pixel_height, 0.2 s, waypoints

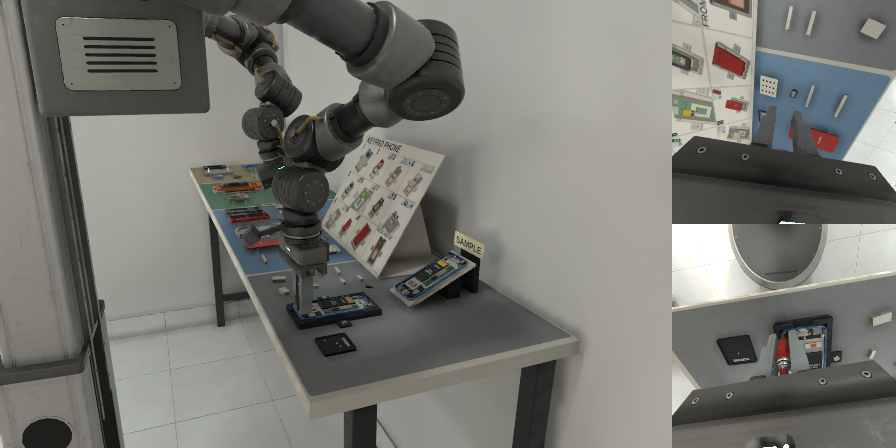R -59 388 801, 0 100 0, -42 0 91, 15. L -95 298 1142, 32 94 15, -90 35 -26, 22. Base. Camera 430, 0 29 96, 100 0 0

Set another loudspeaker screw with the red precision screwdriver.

R302304040500537500486 L295205133 B500500500
